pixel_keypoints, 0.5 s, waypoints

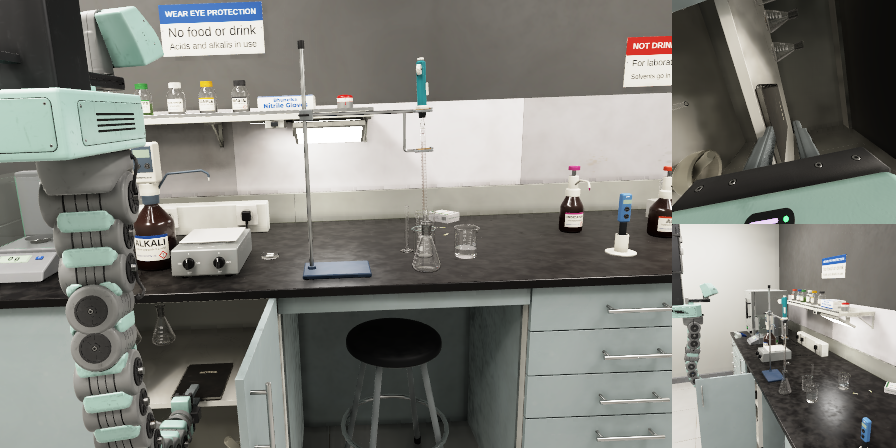R -422 509 1488, -2 -15 99, -4 -99 -15, 32. Base. Camera 1319, -4 -98 -22

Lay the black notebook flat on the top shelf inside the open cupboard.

R349781507361763507359735506
